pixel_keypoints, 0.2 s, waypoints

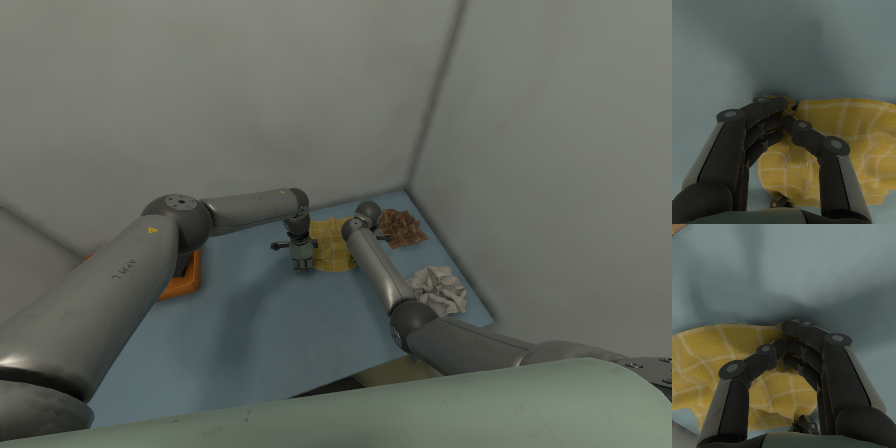R 90 118 891, -2 63 78, 5 77 -63, 0, tips 0 -5 142, 23 6 145, 0 9 145, -23 5 145. L -112 138 875, 0 63 78, -4 -78 63, 0, tips 0 6 142, 23 -6 144, 0 -11 146, -23 -7 145. Base. Head -7 52. Camera 1590, 0 -62 -79

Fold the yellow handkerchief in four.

R527518499523543499524550499t500504499i500499500m500495499r500498500 L464526499t500496498i500500499m500505499r500500499 B500500500 E501500
